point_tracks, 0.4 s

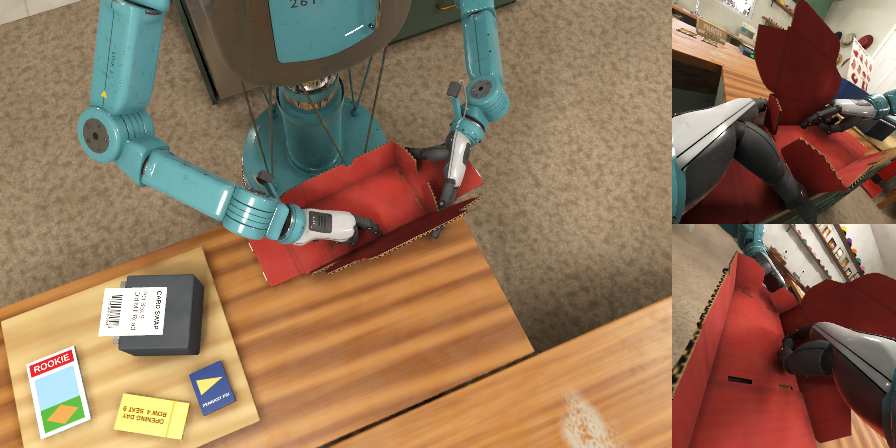R 16 30 991, 25 36 90, 97 -8 -23, 0, tips 33 78 95, 28 107 122, 5 40 64. L 133 -70 1010, -89 38 26, -28 -89 36, 96, tips 11 29 115, 22 -143 98, 4 -151 105. Base. Camera 930, -1 -37 -93
0: (327.0, 215.2, 0.883)
1: (338.6, 240.0, 0.993)
2: (349.3, 239.2, 0.988)
3: (0.033, 0.078, 0.095)
4: (0.028, 0.107, 0.122)
5: (0.005, 0.040, 0.064)
10: (467.7, 158.9, 0.979)
11: (396.6, 158.9, 1.031)
12: (416.8, 212.8, 0.989)
13: (0.011, 0.029, 0.115)
14: (0.022, -0.143, 0.098)
15: (0.004, -0.151, 0.105)
base: (0.000, 0.000, 0.000)

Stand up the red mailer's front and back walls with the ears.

0: (327.8, 215.3, 0.886)
1: (338.4, 239.9, 0.997)
2: (349.0, 239.2, 0.992)
3: (0.032, 0.078, 0.095)
4: (0.029, 0.109, 0.122)
5: (0.006, 0.040, 0.063)
10: (462.5, 154.7, 0.981)
11: (391.4, 156.6, 1.031)
12: (413.5, 210.0, 0.991)
13: (0.010, 0.031, 0.114)
14: (0.029, -0.140, 0.101)
